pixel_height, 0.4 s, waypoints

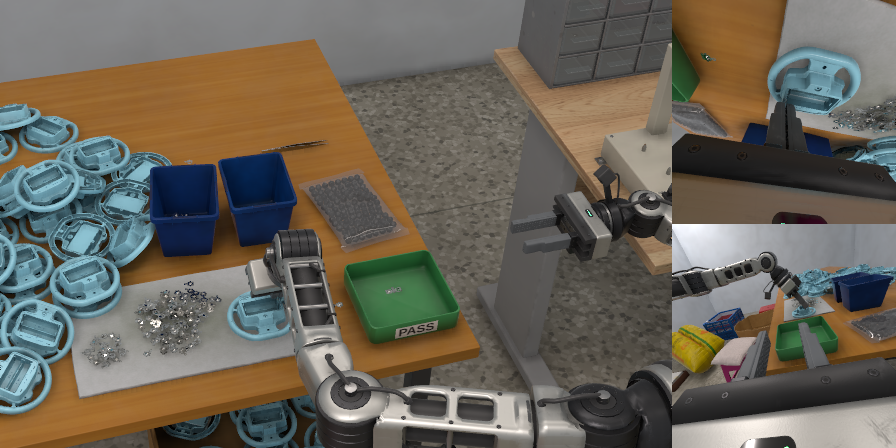R 334 1169 1296, -96 0 -29, -29 -1 96, 38. L -51 1255 1251, -15 86 49, -96 0 -29, 1. Camera 1304, 2 66 75, 100 -3 0

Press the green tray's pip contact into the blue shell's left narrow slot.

R524235134 L276291044499500500499
